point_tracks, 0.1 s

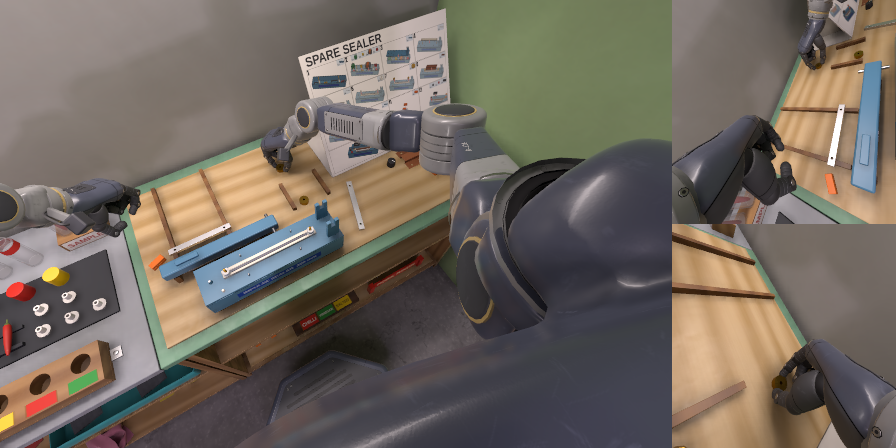R -154 -160 853, -1 50 87, -91 -37 20, 9, tips 15 31 124, 15 65 126, 6 43 73, -10 40 65, -22 39 58. L -423 -7 635, 0 50 87, -26 84 -48, 8, tips 17 -30 106, 18 -63 107, 7 -43 74, -10 -40 66, -21 -39 59. Base. Head -30 60. Camera 683, 0 -50 -87
0: (271.8, 132.4, 0.749)
1: (283.7, 166.7, 0.850)
2: (274.7, 163.3, 0.856)
3: (0.015, 0.031, 0.124)
4: (0.015, 0.065, 0.126)
5: (0.006, 0.043, 0.073)
6: (-0.010, 0.040, 0.065)
7: (-0.022, 0.039, 0.058)
10: (88.9, 183.8, 0.531)
11: (125.0, 225.2, 0.628)
12: (133.0, 213.8, 0.642)
13: (0.017, -0.030, 0.106)
14: (0.018, -0.063, 0.107)
15: (0.007, -0.043, 0.074)
16: (-0.010, -0.040, 0.066)
17: (-0.021, -0.039, 0.059)
base: (0.000, 0.000, 0.000)
head: (-0.524, 1.046)

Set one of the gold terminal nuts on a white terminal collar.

0: (271.4, 130.4, 0.743)
1: (282.5, 164.8, 0.845)
2: (276.1, 162.4, 0.849)
3: (0.016, 0.044, 0.120)
4: (0.017, 0.049, 0.121)
5: (0.006, 0.043, 0.070)
6: (-0.010, 0.040, 0.062)
7: (-0.021, 0.039, 0.056)
10: (89.0, 183.6, 0.531)
11: (125.1, 225.1, 0.628)
12: (133.1, 213.7, 0.642)
13: (0.017, -0.030, 0.105)
